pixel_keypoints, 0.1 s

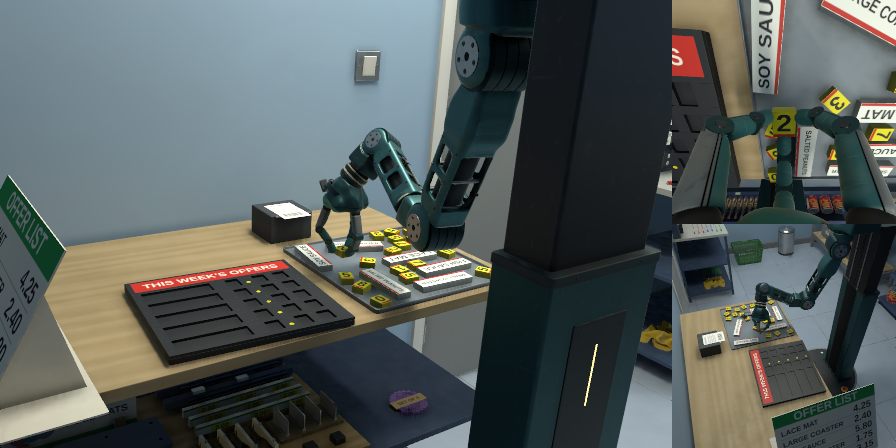R 16 52 1500, -5 94 32, 100 3 6, 29, tips 0 -23 152, 20 12 151, -19 11 151. Base. Camera 1377, 5 -95 -32

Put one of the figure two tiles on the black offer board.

R499458467488538468504539467t500509496i488493495m511493495 B500500500
